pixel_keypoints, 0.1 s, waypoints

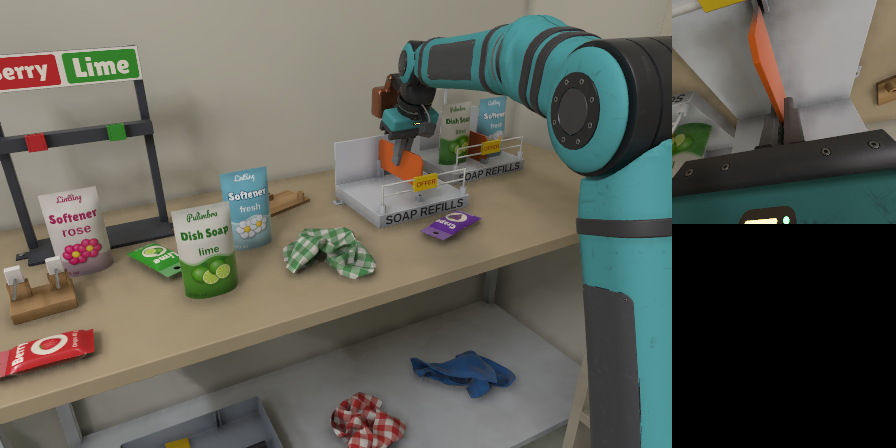R 140 -144 1122, -13 72 69, -90 21 -39, 3. Base. Camera 457, -2 -90 -43

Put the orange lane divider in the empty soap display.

R574339505564408503558410505 B501500500
